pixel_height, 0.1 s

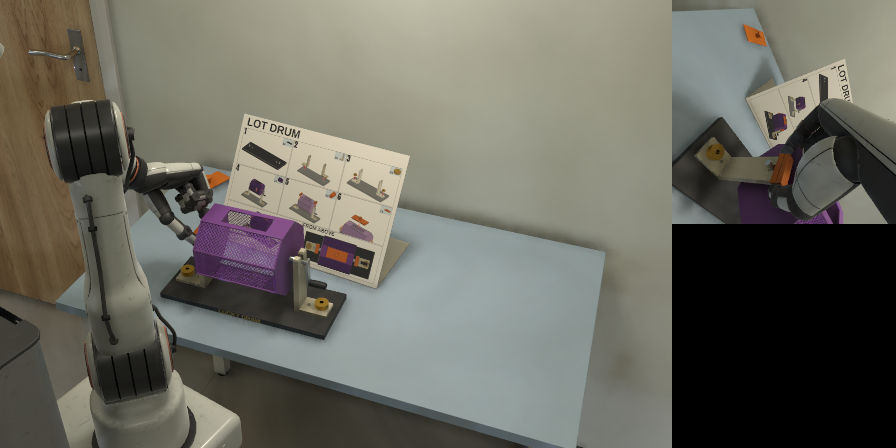R -278 960 1331, 51 85 -17, 32 0 95, 26, tips 16 34 176, 21 100 177, 9 64 89, -15 61 80, -31 59 72. Base. Camera 1116, 1 58 82, 100 -1 0

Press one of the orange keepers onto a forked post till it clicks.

R199230153499499500485t509542486i507459486m500500501r500501500l501500500 B500500500
